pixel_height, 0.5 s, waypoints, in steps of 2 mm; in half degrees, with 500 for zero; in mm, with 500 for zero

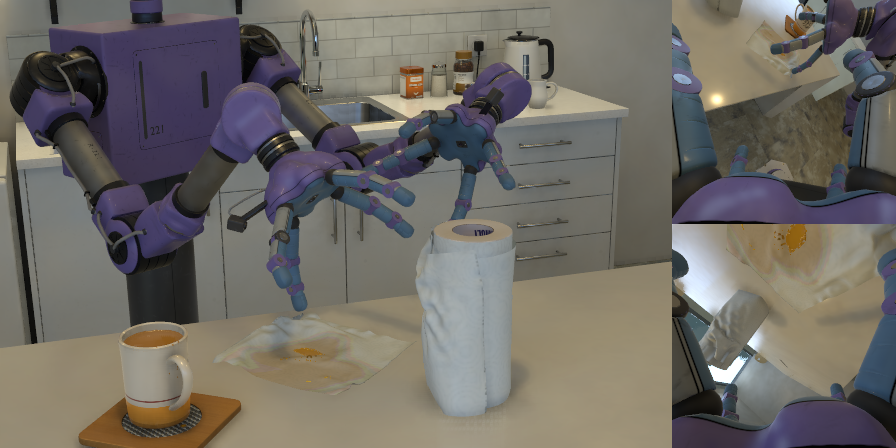R 15 484 1407, 55 71 -44, 63 0 78, 195, tips 0 -137 159, 138 0 162, 0 137 162, -137 0 162. L 145 449 1690, -55 44 -71, -35 -89 -29, 195, tips 0 110 179, 145 0 159, 0 -110 179, -146 0 157. Camera 1633, -1 29 96, 100 2 0

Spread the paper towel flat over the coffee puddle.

R355270566500499500500t500500500i501500500m500501499r499500500 L429183592500500500499i502500498m500500500r500500500
